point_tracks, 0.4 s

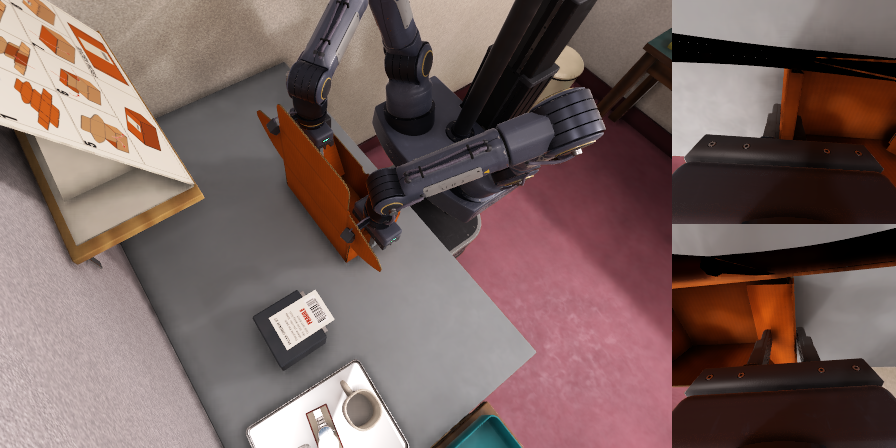R -57 -173 955, -2 47 88, -58 -72 37, 35. L 83 37 920, -6 44 90, -58 -74 33, 9. Base. Camera 1685, 5 -44 -90
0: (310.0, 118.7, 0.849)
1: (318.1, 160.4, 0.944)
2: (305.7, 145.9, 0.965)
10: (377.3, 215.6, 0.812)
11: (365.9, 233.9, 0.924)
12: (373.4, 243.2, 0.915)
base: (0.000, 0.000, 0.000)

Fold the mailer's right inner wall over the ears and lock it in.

0: (309.4, 130.9, 0.889)
1: (314.7, 166.7, 0.990)
2: (305.7, 155.6, 1.004)
10: (377.1, 215.9, 0.812)
11: (366.1, 234.5, 0.924)
12: (373.1, 243.1, 0.915)
